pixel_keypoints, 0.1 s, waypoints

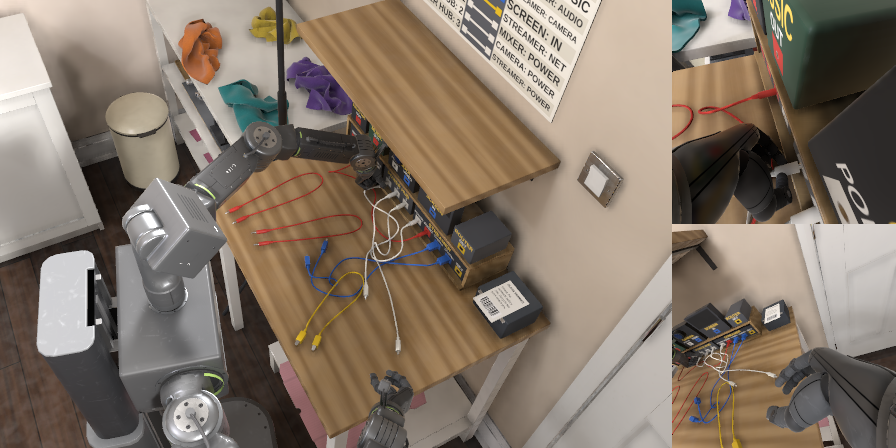R 93 308 1297, -42 -34 84, 87 11 48, 23, tips 12 22 105, 20 57 105, 5 57 106, -8 34 56, -18 33 50. L 134 -107 1838, 62 62 48, 48 19 -86, 0, tips 9 -31 89, 15 -48 92, 5 -38 53, -9 -36 47, -18 -35 43. Base. Camera 1395, 4 -62 -78

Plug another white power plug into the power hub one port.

R576778500538727501552726499t500500500i500499500r500500500l500500500 L521402498549445498545443498t510477483i505524481m500501501r501501500l501501500 B500500500
